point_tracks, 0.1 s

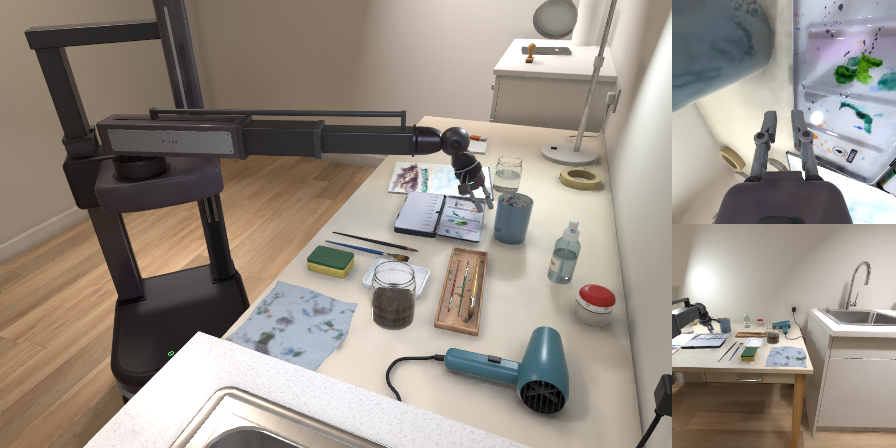R 394 -47 1196, 49 82 29, -81 29 51, 16. Camera 623, -3 -86 -51
0: (465.6, 166.2, 1.161)
1: (490.5, 203.1, 1.187)
2: (477.2, 207.3, 1.205)

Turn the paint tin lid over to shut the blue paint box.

0: (466.2, 166.7, 1.160)
1: (490.1, 204.0, 1.188)
2: (476.6, 207.9, 1.206)
